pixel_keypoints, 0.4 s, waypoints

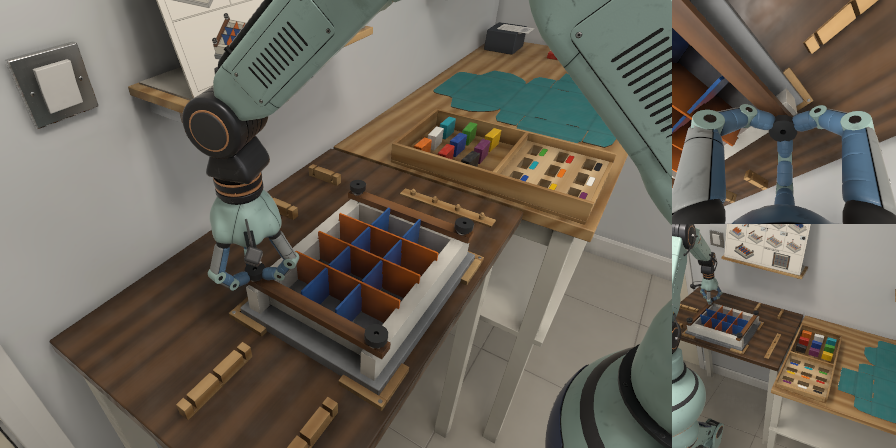R -118 76 680, 2 79 62, -97 -13 20, 21, tips 0 -20 131, 15 10 131, -15 10 131. Base. Camera 554, -2 -79 -61

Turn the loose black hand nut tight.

R408478497422585489418567506t500516489i479486482m520486482 B500500500
